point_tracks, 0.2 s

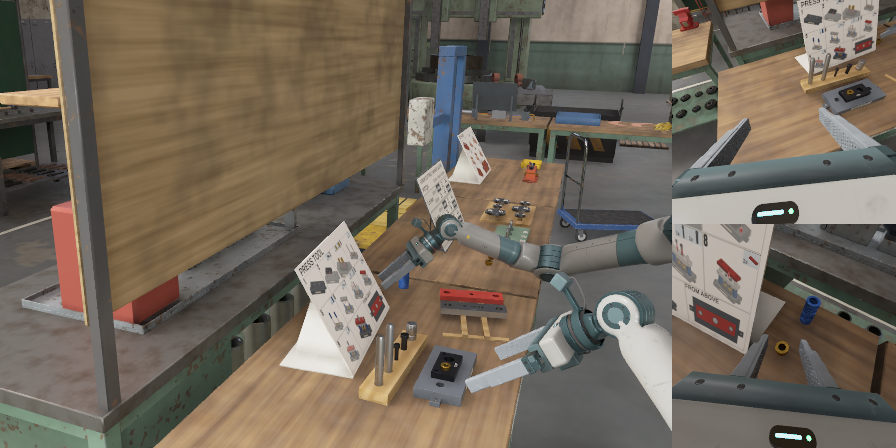R 152 176 1934, -75 64 14, -8 -29 95, 58. L 275 256 1106, -65 46 60, 56 -23 79, 128. Base. Camera 798, 2 -96 -29
0: (413.1, 254.8, 1.918)
1: (385.5, 284.0, 1.897)
2: (381.7, 274.5, 1.971)
10: (546.5, 343.4, 1.033)
11: (503.2, 349.7, 1.164)
12: (472.7, 384.4, 1.047)
base: (0.000, 0.000, 0.000)

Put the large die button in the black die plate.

0: (408.8, 262.6, 1.923)
1: (381.2, 291.8, 1.903)
2: (377.6, 282.0, 1.977)
10: (546.5, 343.5, 1.033)
11: (503.1, 349.7, 1.164)
12: (472.6, 384.5, 1.047)
